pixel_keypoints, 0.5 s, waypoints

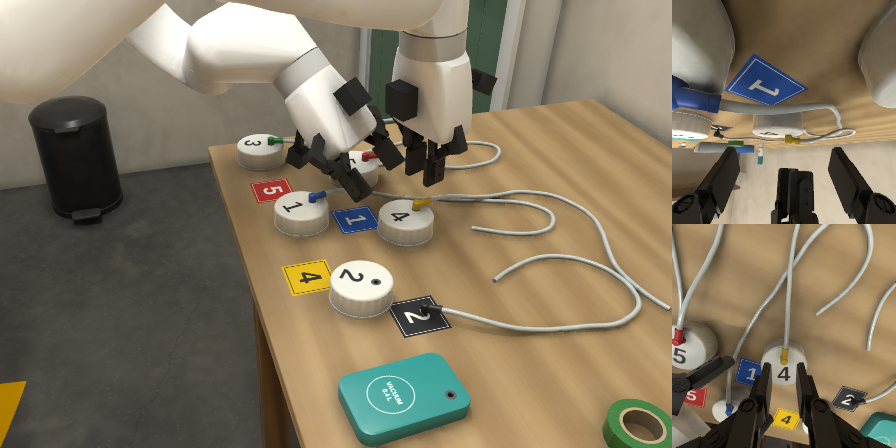R 115 -81 830, 3 80 60, 60 47 -65, 26. L 54 -67 863, 60 79 12, 49 -48 72, 89. Camera 503, 2 -82 -57

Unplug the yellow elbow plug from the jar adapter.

R590318528576432523596453526 L485316500557398502519452498
